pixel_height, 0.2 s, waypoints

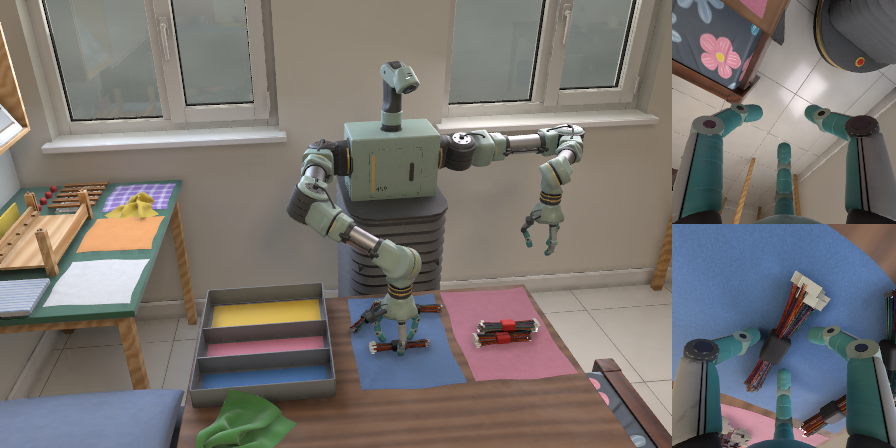R 143 956 1158, 0 100 0, -9 0 100, 62, tips 0 -39 147, 34 19 147, -34 19 146. L 618 883 1511, 0 100 0, -92 0 39, 55, tips 0 35 147, 31 -18 146, -31 -18 147. Base. Camera 973, -1 47 88, 100 2 0

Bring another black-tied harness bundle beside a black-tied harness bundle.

R397334036t500500500i500500500m500500500 L541244090500500500499i500500500m500500500 B500500500
